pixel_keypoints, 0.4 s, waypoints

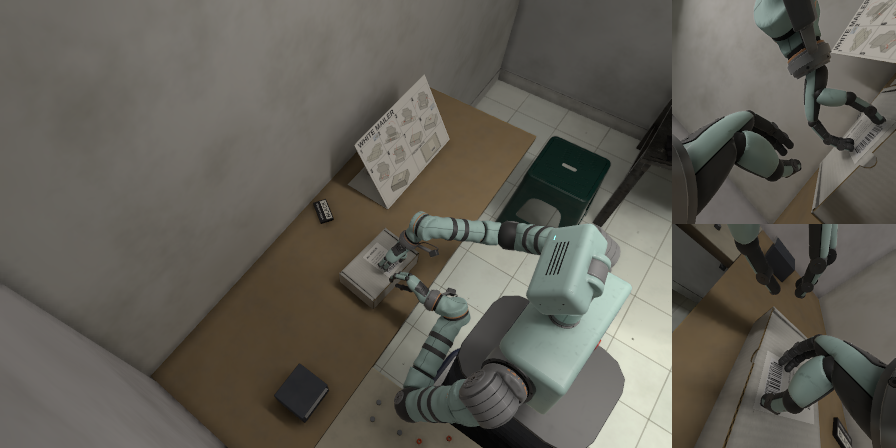R 188 133 1608, 2 43 90, -89 42 -18, 44, tips 13 11 104, 18 68 105, 4 68 105. L 186 180 1507, -66 4 75, 50 76 41, 16, tips 13 -25 104, 18 -53 105, 4 -53 106. Base. Camera 1542, -6 -51 -86

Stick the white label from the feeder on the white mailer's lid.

R559540504564554504547567504t500500500i501501500 L580590463555601467550591473t500500500i500500500m500500500 B500500500
